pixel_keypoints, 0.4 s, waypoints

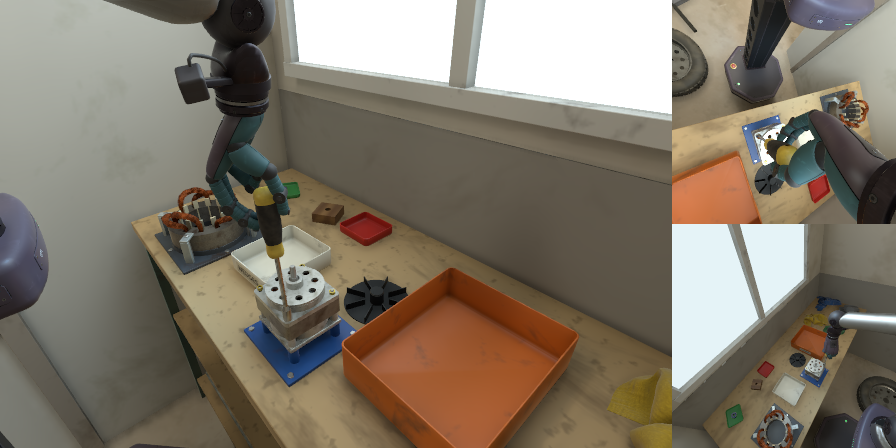R -90 -15 501, 51 76 40, -83 32 46, 31, tips 15 24 124, 24 70 125, 6 71 125, -10 42 56, -22 42 51. Base. Camera 1360, -5 -86 -51

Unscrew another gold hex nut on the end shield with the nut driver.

R370373473443472514422491486t500514497i499491498m500491497r500500500l501500501
